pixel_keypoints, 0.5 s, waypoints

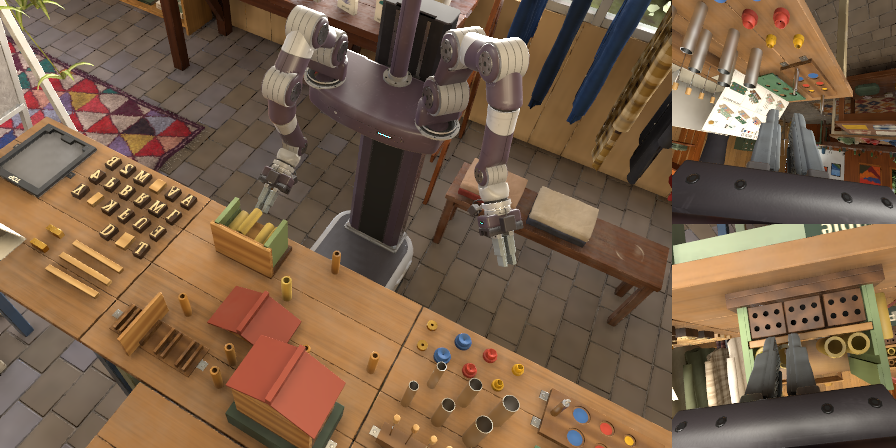R -227 -49 1609, -44 89 -9, 88 41 -24, 12. L 427 91 1309, 21 97 9, 95 -22 23, 14. Base. Camera 1352, 6 -60 -80

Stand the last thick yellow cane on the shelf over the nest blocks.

R438433490416482491425488490 L660483500
